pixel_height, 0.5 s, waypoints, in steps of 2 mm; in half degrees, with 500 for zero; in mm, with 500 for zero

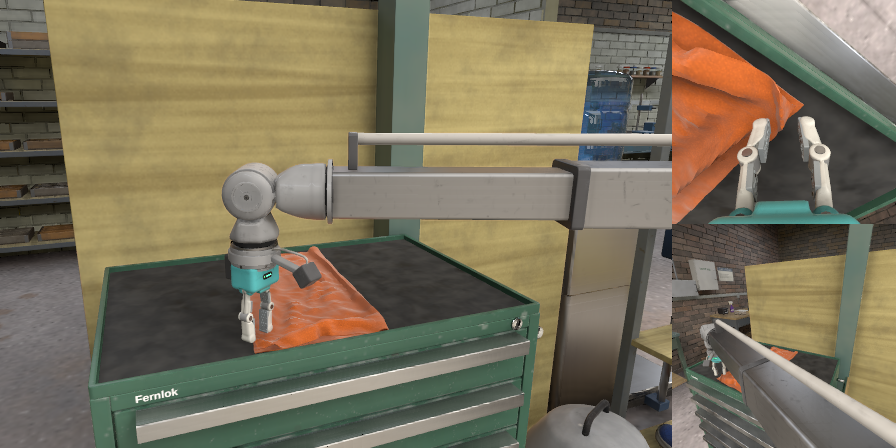R -109 318 647, -1 100 0, -53 0 -85, 23. Camera 1306, 0 25 97, 100 0 0

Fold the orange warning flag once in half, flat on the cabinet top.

R256307509500500500499
